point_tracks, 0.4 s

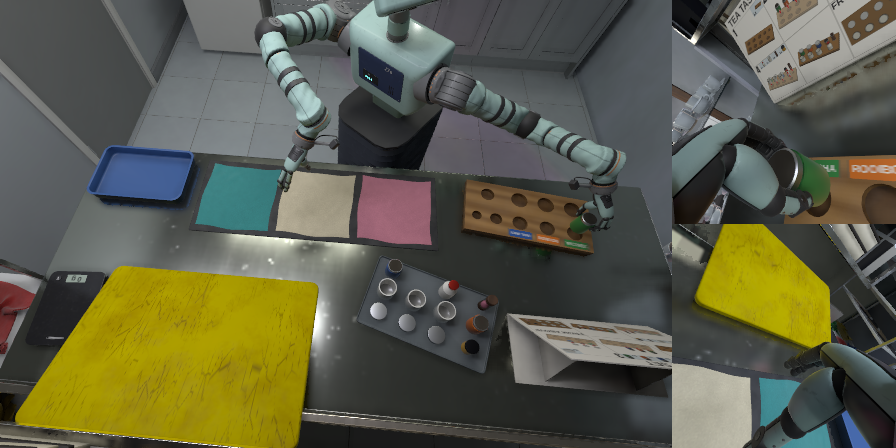R -117 -137 1024, -1 44 90, -68 66 -33, 81, tips 13 -10 103, 18 89 104, 3 90 105. L 771 -9 1055, -2 44 90, -50 -78 37, 41, tips 13 -12 105, 17 -66 105, 3 -66 105. Base. Camera 1055, 1 -44 -90
0: (291.8, 152.2, 0.916)
1: (307.7, 167.1, 1.040)
2: (283.5, 187.6, 1.007)
3: (0.013, -0.010, 0.103)
4: (0.018, 0.089, 0.104)
5: (0.003, 0.090, 0.105)
10: (614.6, 200.5, 0.947)
11: (577.8, 212.4, 1.066)
12: (593.2, 227.8, 1.043)
13: (0.013, -0.012, 0.105)
14: (0.017, -0.066, 0.105)
15: (0.003, -0.066, 0.105)
base: (0.000, 0.000, 0.000)

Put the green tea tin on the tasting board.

0: (291.8, 152.0, 0.916)
1: (307.7, 167.0, 1.040)
2: (283.5, 187.5, 1.007)
10: (614.7, 204.9, 0.980)
11: (581.0, 217.8, 1.096)
12: (592.4, 229.1, 1.079)
13: (0.013, -0.034, 0.100)
14: (0.017, -0.053, 0.103)
15: (0.004, -0.058, 0.103)
